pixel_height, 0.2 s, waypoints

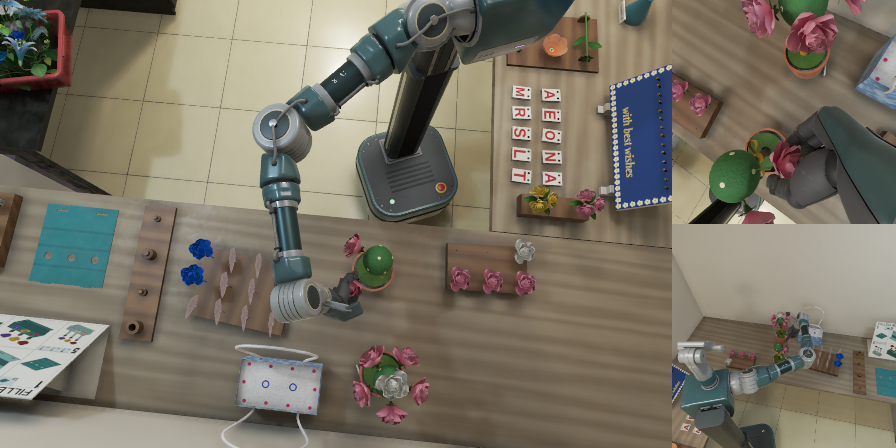R 39 972 90, 43 62 66, 14 67 -73, 11, tips 15 27 124, 16 62 125, 7 44 66, -10 41 60, -21 40 54. Base. Camera 1238, 0 97 22, 100 0 0

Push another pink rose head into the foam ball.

R356281265500500500490t500505499i501495499m500501501r499501500l500500500 B500500500
